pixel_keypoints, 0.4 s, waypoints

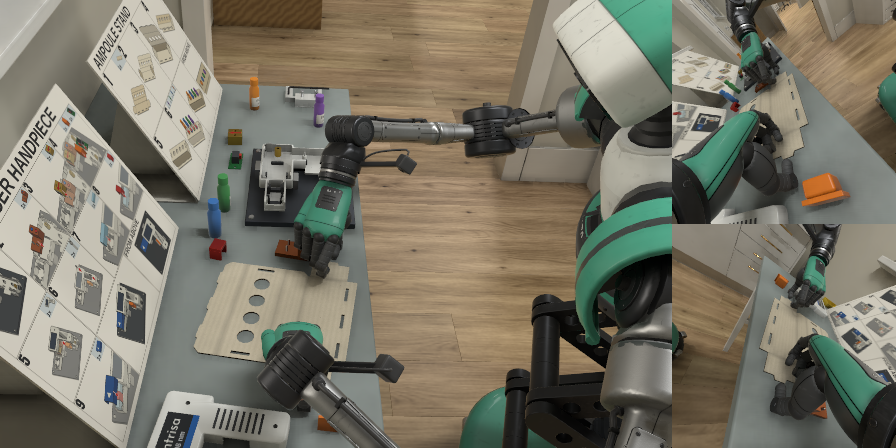R -13 70 1062, -9 84 54, -30 49 -82, 18, tips 17 24 107, 17 70 107, 6 44 74, -10 40 66, -22 39 60. L -43 212 886, -7 70 71, 3 71 -70, 18, tips 17 -24 106, 17 -70 107, 6 -44 75, -10 -40 67, -21 -39 60. Base. Camera 723, 6 -78 -63

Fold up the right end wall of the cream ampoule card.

R498473503495556505486578501t501500500i500500500m499500500r500500501l501499501 L471659504467757502467716505t500500500i499501500m500500499r500500500l500500500 B500500500
